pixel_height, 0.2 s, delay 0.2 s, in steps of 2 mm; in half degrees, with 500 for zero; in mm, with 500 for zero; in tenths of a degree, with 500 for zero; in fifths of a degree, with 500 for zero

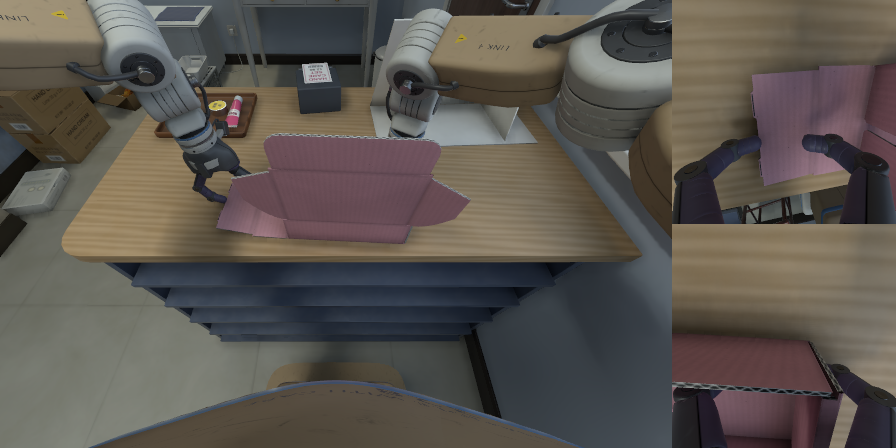R 117 451 393, -3 100 0, 100 3 -4, 47, tips 0 -31 130, 0 33 131. L -204 429 364, 13 99 -1, 99 -13 -5, 42, tips 0 27 130, 0 -32 133. Base. Head 0 54. Camera 1311, 0 82 58, 100 0 0

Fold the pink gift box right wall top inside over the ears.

R387197428500500499485t500501502i500496499 L247189458500500494485t500500500i500512496 B500500500
